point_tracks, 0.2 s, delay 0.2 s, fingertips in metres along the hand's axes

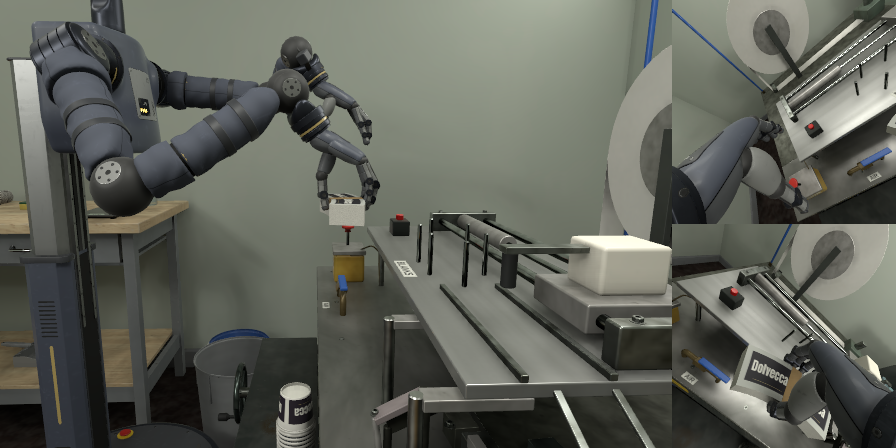R 16 -39 839, -1 98 18, 98 -2 17, 53, tips 16 13 124, 21 81 125, 4 81 125, -12 81 122, -28 79 109. L 13 -199 1066, 0 98 18, -100 0 -5, 96, tips 15 12 123, 21 -106 124, 4 -106 125, -13 -107 122, -28 -104 102. Camera 588, 0 -98 -18
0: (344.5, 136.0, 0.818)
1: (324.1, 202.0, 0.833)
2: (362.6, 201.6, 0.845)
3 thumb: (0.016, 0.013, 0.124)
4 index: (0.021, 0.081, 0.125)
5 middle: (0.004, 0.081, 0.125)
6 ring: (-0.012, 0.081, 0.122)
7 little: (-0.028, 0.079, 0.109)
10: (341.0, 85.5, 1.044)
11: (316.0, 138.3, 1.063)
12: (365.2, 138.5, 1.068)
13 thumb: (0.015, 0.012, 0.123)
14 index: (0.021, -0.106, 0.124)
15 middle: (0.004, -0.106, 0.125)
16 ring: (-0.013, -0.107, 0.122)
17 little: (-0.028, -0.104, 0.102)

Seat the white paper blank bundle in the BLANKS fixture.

0: (398.3, 125.5, 0.776)
1: (380.2, 195.3, 0.795)
2: (412.7, 195.0, 0.799)
3 thumb: (0.013, 0.043, 0.117)
4 index: (0.021, 0.066, 0.123)
5 middle: (0.004, 0.070, 0.123)
6 ring: (-0.013, 0.078, 0.121)
7 little: (-0.027, 0.077, 0.109)
10: (340.9, 85.5, 1.045)
11: (315.9, 138.2, 1.063)
12: (365.1, 138.4, 1.068)
